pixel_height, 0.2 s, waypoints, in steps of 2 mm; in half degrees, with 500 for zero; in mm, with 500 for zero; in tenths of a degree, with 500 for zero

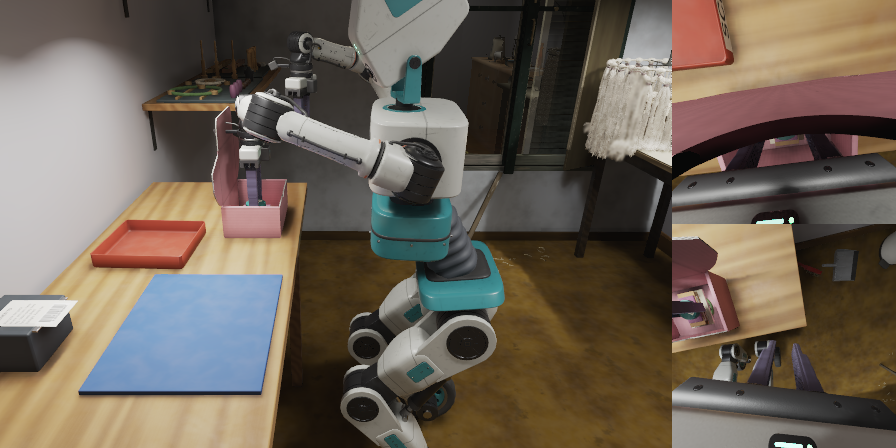R -101 361 1512, 0 100 0, 34 0 94, 30. L -216 497 1262, 0 100 0, -1 0 100, 63. Base. Camera 1351, 0 40 91, 100 0 0

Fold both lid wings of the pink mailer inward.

R301131495500500500500 L255197434500500500500 B500500500
